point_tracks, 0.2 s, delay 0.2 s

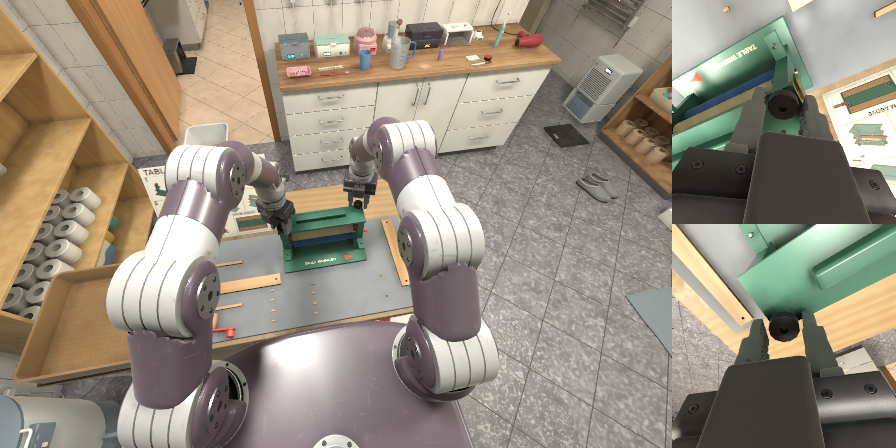R 72 -69 910, 0 55 84, -99 -14 10, 37. L -166 8 858, 0 56 83, -89 -37 25, 37. Base. Camera 1811, 0 -56 -83
0: (360.0, 175.8, 0.810)
1: (366.1, 202.7, 0.907)
2: (348.6, 200.3, 0.913)
10: (273.0, 201.2, 0.759)
11: (272.4, 222.3, 0.865)
12: (288.2, 229.3, 0.851)
base: (0.000, 0.000, 0.000)

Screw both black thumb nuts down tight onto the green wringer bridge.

0: (360.1, 175.8, 0.809)
1: (366.3, 201.8, 0.908)
2: (348.5, 201.2, 0.910)
10: (273.0, 201.3, 0.758)
11: (271.7, 223.4, 0.863)
12: (288.8, 228.5, 0.853)
